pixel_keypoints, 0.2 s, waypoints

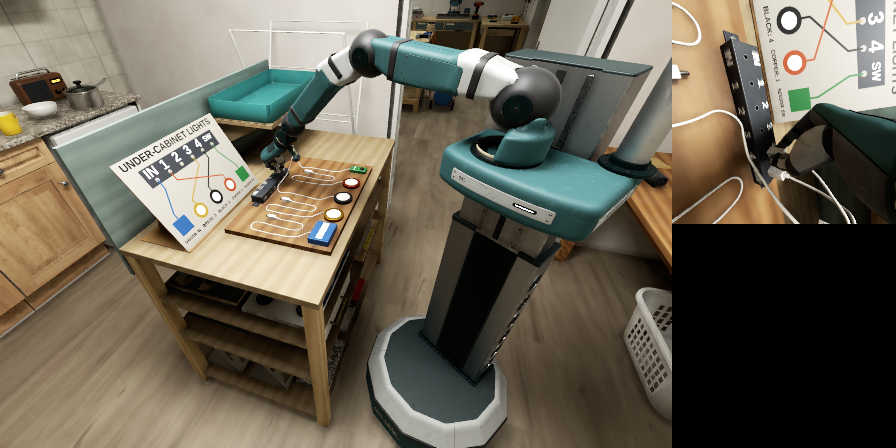R -222 -214 1183, 12 36 92, -99 12 8, 1, tips 16 36 124, 16 59 125, 7 45 63. Base. Camera 644, -2 -78 -62

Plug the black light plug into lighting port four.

R431389502443415502440416501t502516495i503484495m500500500 B500500500
